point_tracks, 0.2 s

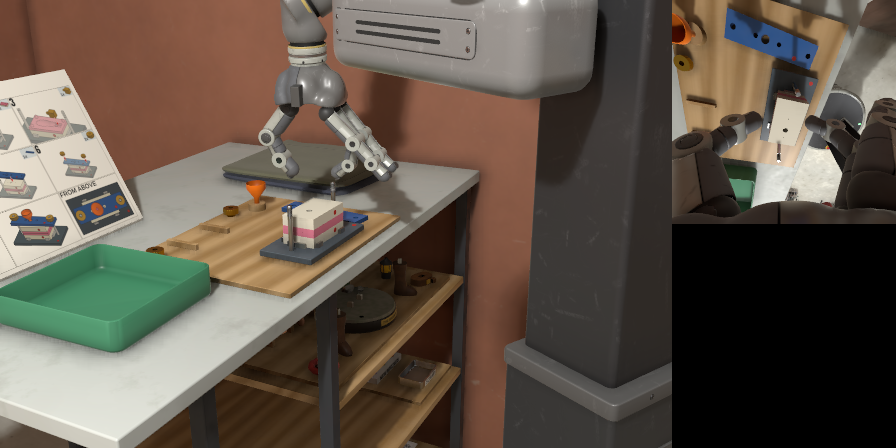R -34 -86 1299, 5 93 36, 95 7 -32, 56, tips 0 -41 166, 30 118 163, 0 38 167, -30 124 158. Base. Camera 470, -3 -94 -33
0: (309.5, 97.0, 1.255)
1: (292.6, 168.9, 1.311)
2: (336.3, 171.2, 1.287)
3: (0.000, -0.041, 0.166)
4: (0.030, 0.118, 0.163)
5: (0.000, 0.038, 0.167)
6: (-0.030, 0.124, 0.158)
base: (0.000, 0.000, 0.000)

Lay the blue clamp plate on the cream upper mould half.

0: (313.8, 93.2, 1.286)
1: (295.4, 165.8, 1.327)
2: (337.2, 164.8, 1.326)
3: (0.000, -0.039, 0.162)
4: (0.030, 0.125, 0.157)
5: (0.000, 0.036, 0.163)
6: (-0.030, 0.125, 0.157)
